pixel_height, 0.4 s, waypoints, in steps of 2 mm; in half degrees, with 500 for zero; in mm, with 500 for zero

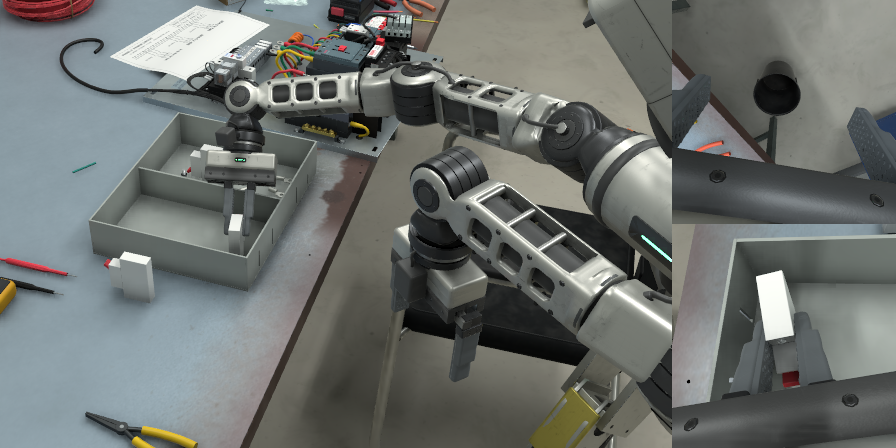R -121 1014 1244, -4 70 -71, -100 0 5, 18. L 133 789 792, 0 100 0, 48 0 -87, 110. Camera 1825, 2 63 78, 100 -4 0

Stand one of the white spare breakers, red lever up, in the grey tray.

R226205423526496499483 L428333518
